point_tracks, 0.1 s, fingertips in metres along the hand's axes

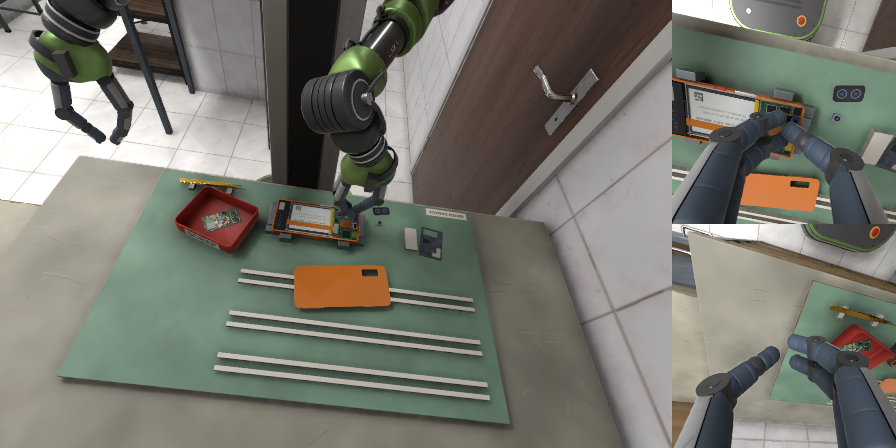R -385 -153 544, -5 75 66, 96 -15 25, 8, tips 0 -13 145, 12 12 147, -12 12 147. L 31 -29 618, -19 54 82, 98 9 17, 0, tips 0 6 145, 12 -6 148, -12 -1 145. Base. Camera 1388, 13 -56 -82
0: (71.2, 53.4, 0.465)
1: (96.2, 132.5, 0.540)
2: (115.0, 131.2, 0.547)
3 thumb: (0.000, -0.013, 0.145)
4 index: (0.012, 0.012, 0.147)
5 middle: (-0.012, 0.012, 0.147)
10: (368.4, 163.9, 0.520)
11: (356.6, 208.1, 0.620)
12: (346.3, 207.1, 0.617)
13 thumb: (0.000, 0.006, 0.145)
14 index: (0.012, -0.006, 0.148)
15 middle: (-0.012, -0.001, 0.145)
base: (0.000, 0.000, 0.000)

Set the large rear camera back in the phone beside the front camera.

0: (71.4, 53.3, 0.465)
1: (96.4, 132.4, 0.540)
2: (115.2, 131.1, 0.547)
5 middle: (-0.012, 0.012, 0.146)
10: (367.9, 164.6, 0.522)
11: (355.9, 208.5, 0.621)
12: (345.7, 207.5, 0.618)
13 thumb: (0.000, -0.002, 0.141)
14 index: (0.012, 0.003, 0.144)
15 middle: (-0.012, 0.003, 0.143)
base: (0.000, 0.000, -0.001)
